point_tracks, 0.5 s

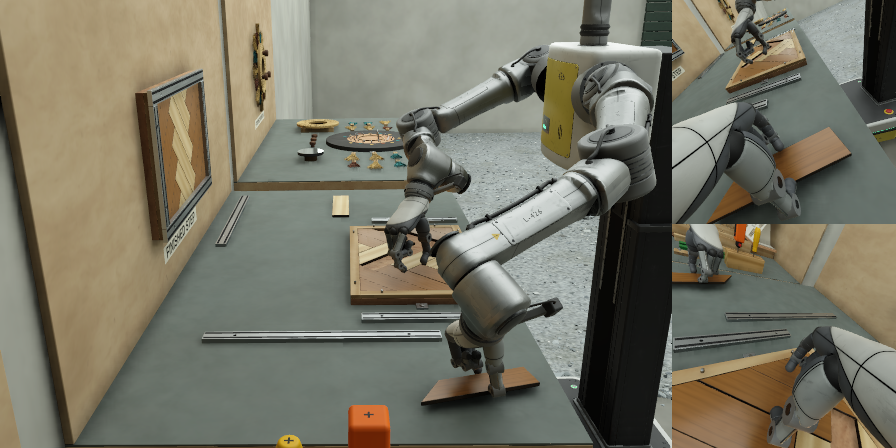R 167 90 1358, 15 98 14, -73 21 -65, 33, tips 14 16 124, 16 85 125, 7 47 80, -11 43 71. L 235 246 1004, 22 90 37, 26 31 -92, 26, tips 15 -20 122, 17 -78 124, 7 -47 74, -11 -43 66. Base. Camera 579, -2 -95 -32
0: (405.7, 210.1, 1.342)
1: (421.5, 262.3, 1.376)
2: (405.2, 268.6, 1.341)
3: (0.014, 0.016, 0.124)
4: (0.016, 0.085, 0.125)
5: (0.007, 0.047, 0.080)
6: (-0.011, 0.043, 0.071)
10: (473.9, 314.5, 0.960)
11: (491.4, 387.5, 0.983)
12: (477.6, 371.9, 1.025)
13: (0.015, -0.020, 0.122)
14: (0.017, -0.078, 0.124)
15: (0.007, -0.047, 0.074)
16: (-0.011, -0.043, 0.066)
base: (0.000, 0.000, 0.000)

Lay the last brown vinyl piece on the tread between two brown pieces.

0: (390.9, 188.8, 1.429)
1: (406.1, 239.1, 1.459)
2: (388.2, 243.7, 1.429)
5: (0.007, 0.047, 0.079)
6: (-0.011, 0.043, 0.070)
10: (467.7, 273.3, 0.982)
11: (482.8, 343.9, 1.010)
12: (475.0, 334.5, 1.039)
13: (0.016, -0.034, 0.120)
14: (0.019, -0.065, 0.120)
15: (0.007, -0.049, 0.068)
16: (-0.011, -0.045, 0.062)
